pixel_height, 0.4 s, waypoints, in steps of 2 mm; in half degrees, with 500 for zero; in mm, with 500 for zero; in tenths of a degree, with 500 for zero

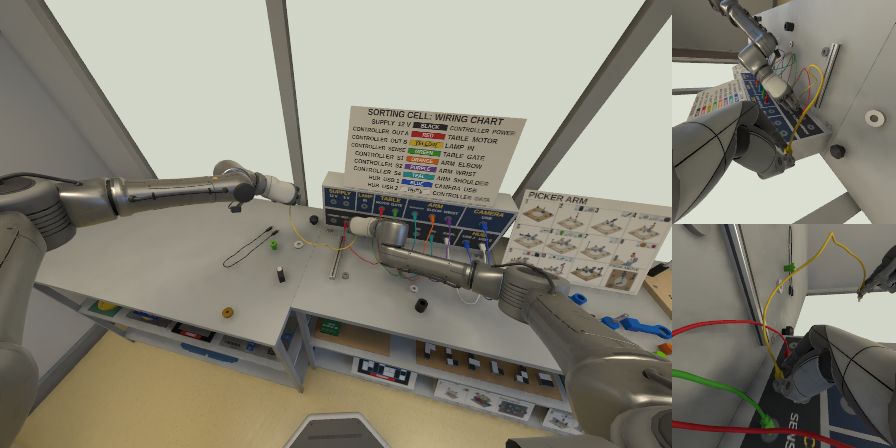R 93 637 634, 11 66 74, -98 -4 19, 0, tips 17 41 134, 18 61 135, 7 47 76, -11 44 68. L -149 480 622, 12 66 74, -96 -11 26, 0, tips 17 -41 134, 17 -61 135, 7 -49 68, -11 -47 60. Base. Camera 1500, 0 70 72, 100 0 0

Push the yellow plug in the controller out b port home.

R359225432501490500500t504531485i506469484m500500495r500501495 L292198510t503469486i507532484m500500500r500500500 B500500500
